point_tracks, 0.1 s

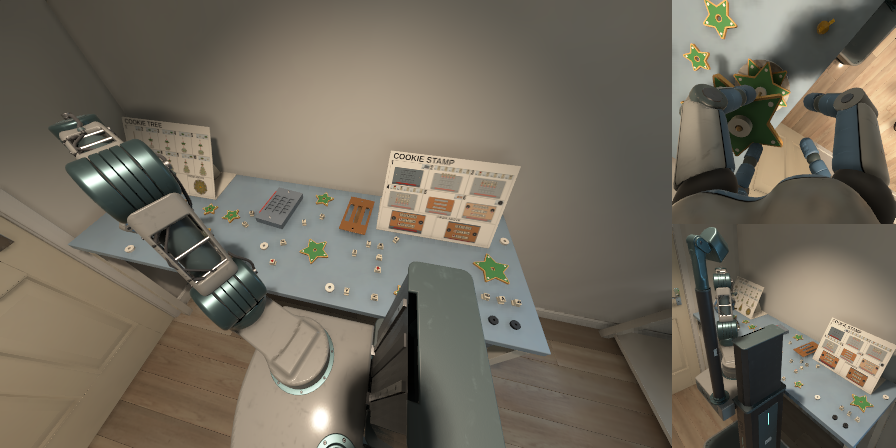R -525 -12 668, 0 65 76, -36 71 -60, 88, tips 0 -61 157, 47 0 157, 0 47 157, -60 0 158. Base. Head -78 50. Camera 703, 0 -64 -77
0: (131.4, 188.2, 0.577)
1: (173.7, 206.8, 0.701)
2: (143.2, 232.3, 0.636)
3: (0.000, -0.061, 0.157)
4: (0.047, 0.000, 0.157)
5: (0.000, 0.047, 0.157)
6: (-0.060, 0.000, 0.158)
base: (0.000, 0.000, 0.000)
head: (-1.360, 0.872)

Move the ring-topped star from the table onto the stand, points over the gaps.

0: (138.7, 196.7, 0.599)
1: (176.8, 214.6, 0.719)
2: (151.9, 236.6, 0.663)
3: (0.000, -0.051, 0.156)
6: (-0.045, 0.002, 0.156)
